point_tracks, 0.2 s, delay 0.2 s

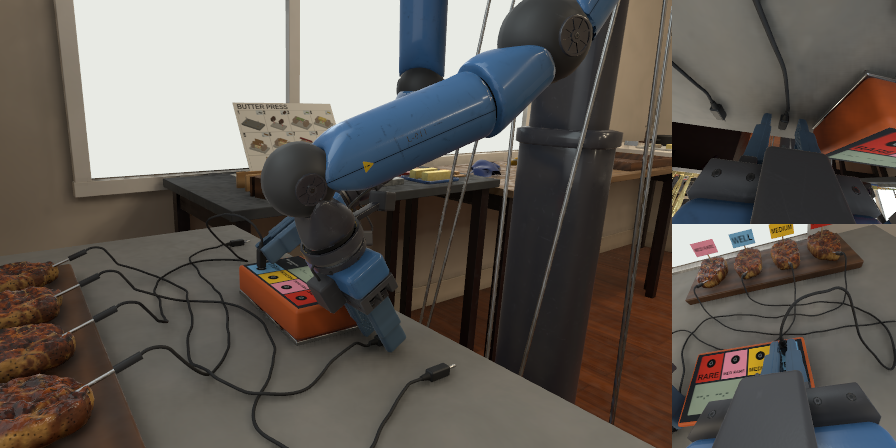R -97 38 726, -73 62 -29, -52 -23 82, 11. L 54 128 601, 41 77 49, -55 -22 81, 36. Base. Camera 1132, 2 -97 -25
0: (328.4, 199.1, 0.761)
1: (273.0, 251.8, 0.713)
2: (264.4, 246.2, 0.738)
10: (339.9, 255.4, 0.543)
11: (366.0, 319.8, 0.624)
12: (394.6, 337.9, 0.579)
base: (0.000, 0.000, 0.000)

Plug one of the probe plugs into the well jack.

0: (326.3, 208.6, 0.764)
1: (271.4, 263.1, 0.723)
2: (265.8, 259.2, 0.739)
10: (338.4, 256.6, 0.542)
11: (364.9, 320.9, 0.623)
12: (393.4, 339.1, 0.578)
